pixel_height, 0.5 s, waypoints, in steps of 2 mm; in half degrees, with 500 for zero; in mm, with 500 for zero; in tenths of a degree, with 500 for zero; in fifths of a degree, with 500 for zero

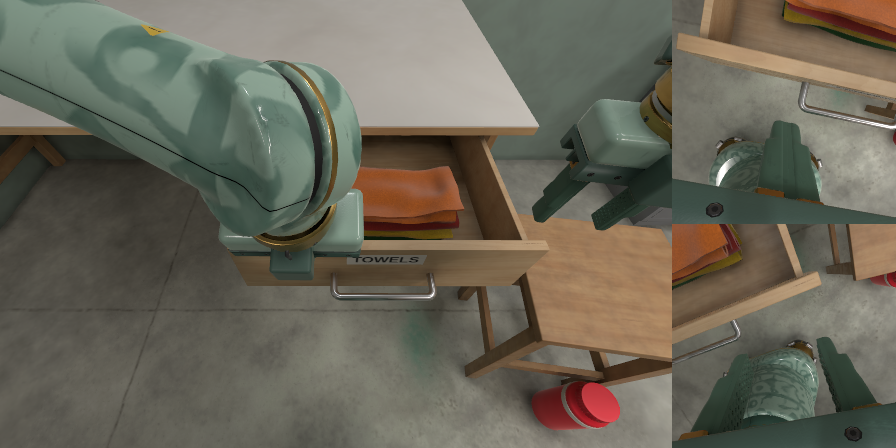R 255 259 200, 0 100 9, 99 2 -15, 53. L -35 304 177, -1 96 27, 100 1 -1, 0. Base. Head 0 54. Camera 1159, 0 81 58, 100 0 0

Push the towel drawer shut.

R622192458500513501500 L369273397529500499500 B499500500 E500501
